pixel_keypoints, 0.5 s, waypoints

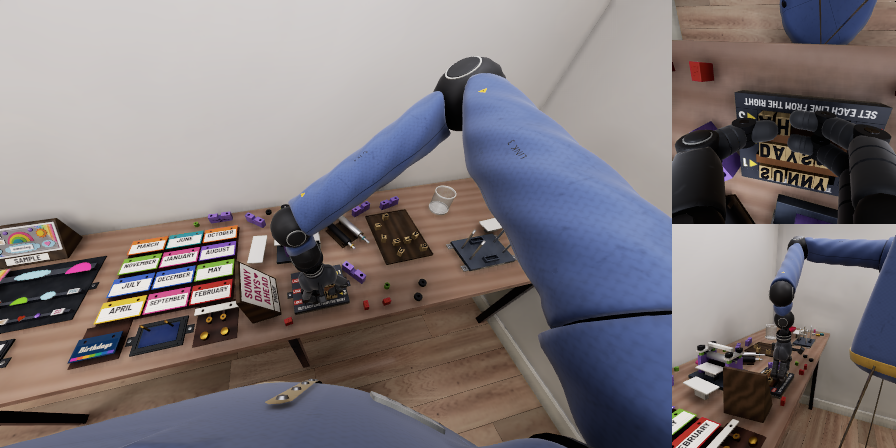R -30 236 754, 17 62 76, -96 28 0, 11, tips 0 -18 159, 15 15 160, -15 15 160. Base. Camera 755, 0 -67 -74

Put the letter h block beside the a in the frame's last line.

R482580501496601501485606500t500496500i500504500m500504500 B500500500
